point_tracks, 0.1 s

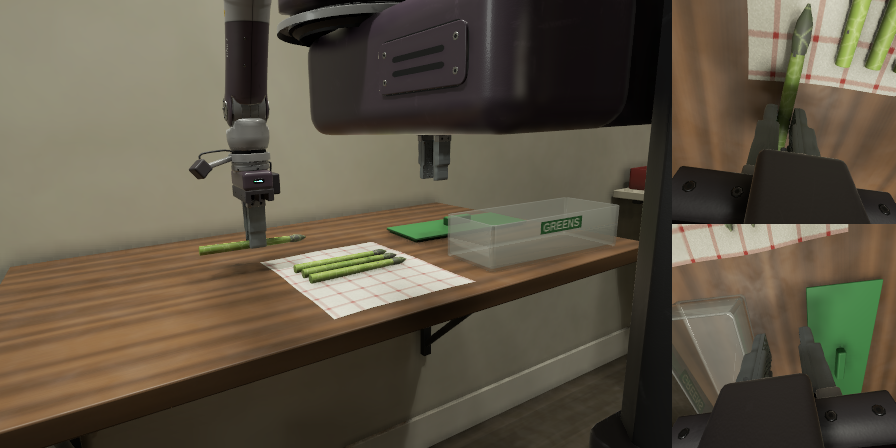R 190 -99 875, 4 97 22, -48 -18 86, 30. L -141 27 793, 4 98 22, 42 18 -89, 14. Base. Camera 250, -4 -98 -22
0: (433.5, 108.5, 0.848)
1: (441.4, 173.2, 0.854)
2: (424.4, 171.0, 0.896)
10: (249.8, 170.2, 0.767)
11: (257.6, 240.4, 0.778)
12: (252.5, 236.3, 0.809)
base: (0.000, 0.000, 0.000)

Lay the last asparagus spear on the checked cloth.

0: (433.6, 108.3, 0.847)
1: (441.5, 173.1, 0.853)
2: (424.5, 170.9, 0.896)
10: (279.9, 168.5, 0.784)
11: (287.6, 237.0, 0.797)
12: (281.7, 233.6, 0.823)
